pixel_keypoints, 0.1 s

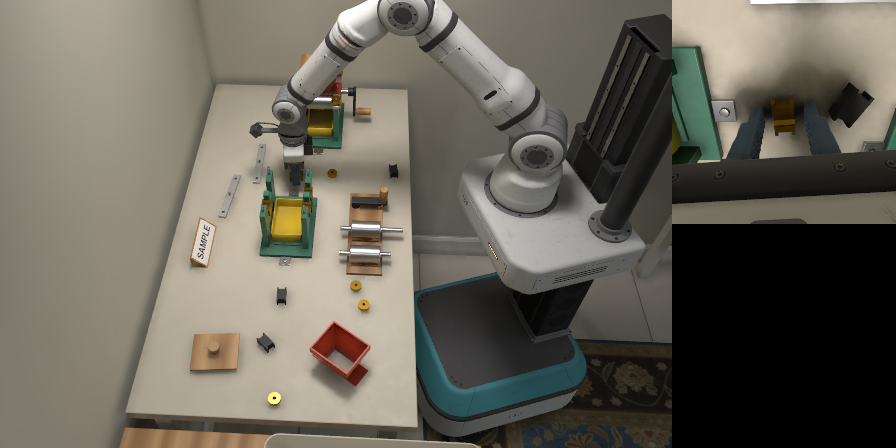R -100 -126 1558, 1 64 77, -4 -77 64, 38. Base. Camera 1142, -1 -63 -77

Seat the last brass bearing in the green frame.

R457372500460432505460417495 B500500500
